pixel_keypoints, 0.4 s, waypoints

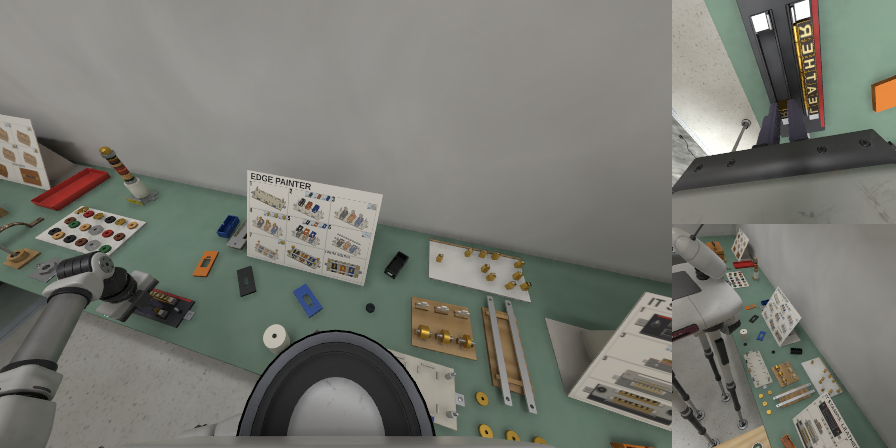R -517 242 635, 0 65 76, 27 -73 63, 12. Base. Head 0 49. Camera 677, 0 -66 -75

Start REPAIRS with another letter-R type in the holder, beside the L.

R290599505317632511322621499 B499500500 E500500
